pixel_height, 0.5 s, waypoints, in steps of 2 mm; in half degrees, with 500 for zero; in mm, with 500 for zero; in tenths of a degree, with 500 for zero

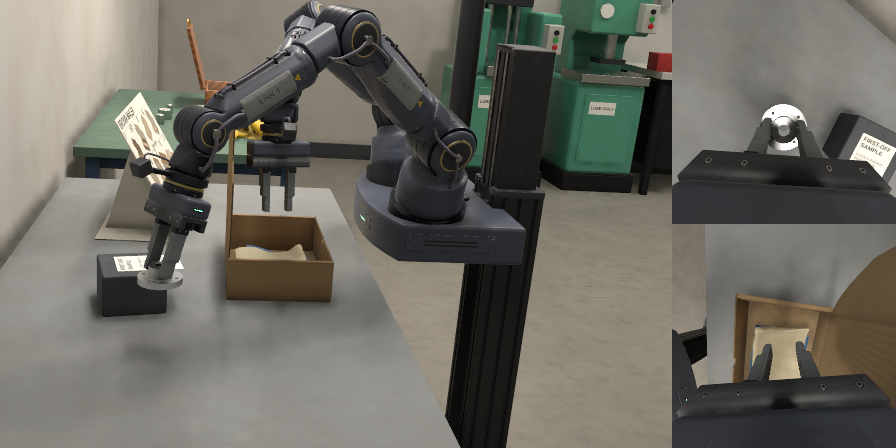R -79 425 1529, 5 99 -13, -93 0 -36, 33. L -241 456 1231, -23 95 -20, -65 1 76, 35. Base. Camera 1392, 2 28 96, 100 -8 0

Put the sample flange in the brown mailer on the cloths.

R277204484500500500500 L159265468500500501490 B446538500
